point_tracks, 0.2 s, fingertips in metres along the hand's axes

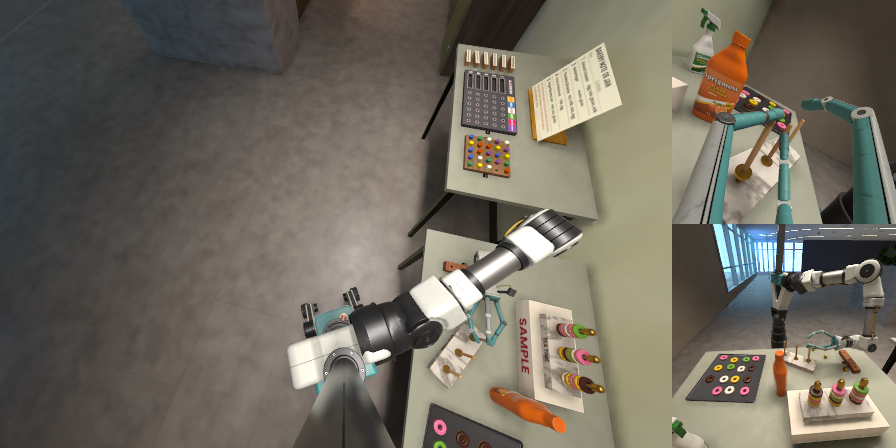R 525 405 771, -22 90 -39, -98 -20 9, 37, tips 0 -6 199, 29 17 199, -29 17 199. Base. Camera 1038, -1 -37 -93
0: (486.3, 304.6, 0.817)
1: (496.2, 342.8, 0.768)
2: (479.2, 338.7, 0.773)
3 thumb: (0.000, -0.006, 0.199)
4 index: (0.029, 0.017, 0.199)
5 middle: (-0.029, 0.017, 0.199)
base: (0.000, 0.000, 0.000)

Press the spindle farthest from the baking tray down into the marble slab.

0: (483.8, 304.5, 0.830)
1: (493.2, 342.0, 0.781)
2: (476.6, 338.0, 0.786)
